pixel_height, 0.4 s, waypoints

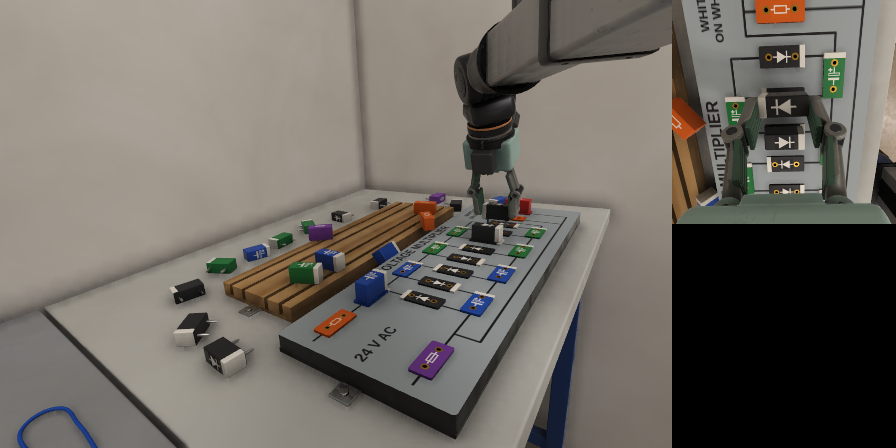R 263 187 627, 21 94 27, 78 0 -63, 45. Base. Camera 256, -3 30 95, 100 9 0

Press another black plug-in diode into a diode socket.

R494209062500500500485
